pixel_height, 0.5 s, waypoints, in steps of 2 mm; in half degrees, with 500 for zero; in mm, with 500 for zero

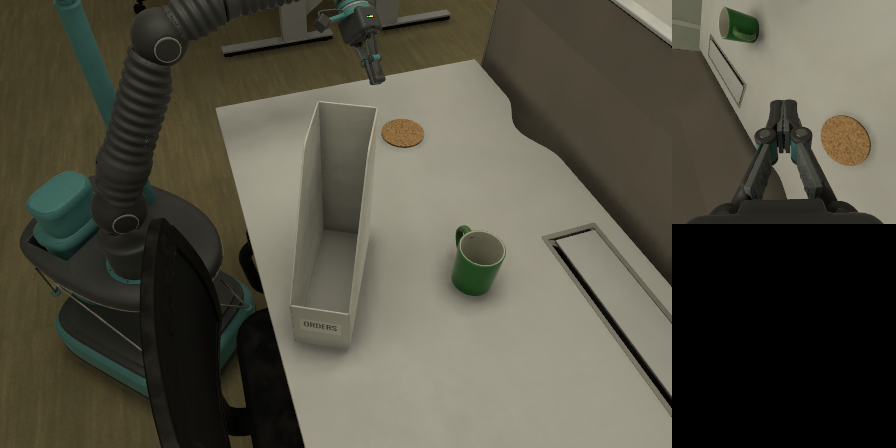R 79 621 919, 31 61 -72, -56 73 38, 0. Camera 1508, 0 76 65, 100 0 0

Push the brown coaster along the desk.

R395101385511506467500
